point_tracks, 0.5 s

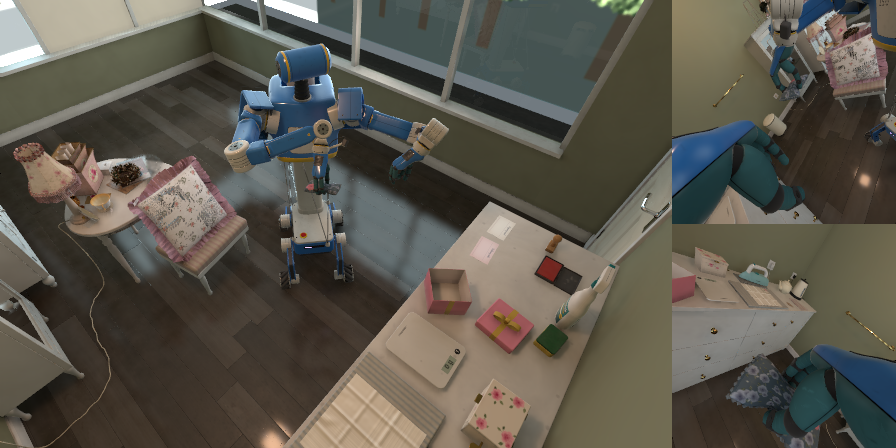R -45 -142 1392, 14 68 72, -33 71 -62, 35, tips 15 21 124, 21 70 125, 4 72 126. L 243 -171 1362, 0 66 75, 91 -32 27, 22, tips 15 -21 125, 15 -72 125, 6 -44 75. Base. Camera 2028, 0 -66 -75
0: (318.4, 162.2, 1.306)
1: (326.0, 182.3, 1.409)
2: (321.2, 191.4, 1.375)
3: (0.015, 0.021, 0.124)
4: (0.021, 0.070, 0.125)
5: (0.004, 0.072, 0.126)
10: (402.8, 153.5, 1.271)
11: (403.0, 177.1, 1.367)
12: (393.7, 180.2, 1.356)
13: (0.015, -0.021, 0.125)
14: (0.015, -0.072, 0.125)
15: (0.006, -0.044, 0.075)
base: (0.000, 0.000, 0.000)

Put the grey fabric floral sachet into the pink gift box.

0: (318.4, 162.0, 1.307)
1: (325.3, 183.5, 1.404)
2: (322.0, 189.8, 1.381)
3: (0.015, 0.029, 0.124)
4: (0.021, 0.066, 0.125)
5: (0.004, 0.067, 0.125)
10: (402.8, 153.2, 1.271)
11: (403.1, 176.9, 1.368)
12: (393.7, 180.0, 1.356)
14: (0.016, -0.072, 0.125)
base: (0.150, 0.050, 0.114)
